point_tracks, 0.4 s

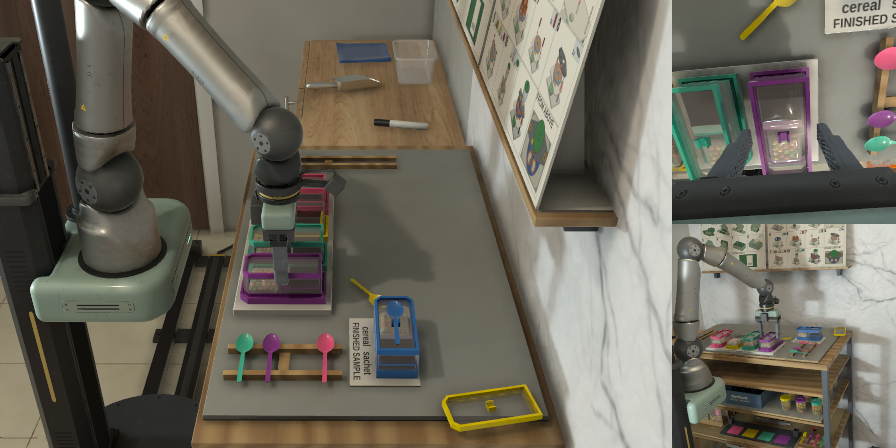R -84 59 1257, 1 85 53, 0 53 -85, 73. Base. Camera 799, 0 -85 -53
0: (278.7, 194.9, 1.193)
1: (283.8, 243.9, 1.296)
2: (280.2, 277.2, 1.217)
base: (0.000, 0.000, 0.000)

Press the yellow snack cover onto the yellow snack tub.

0: (278.1, 182.0, 1.181)
1: (283.3, 232.5, 1.284)
2: (279.6, 265.4, 1.206)
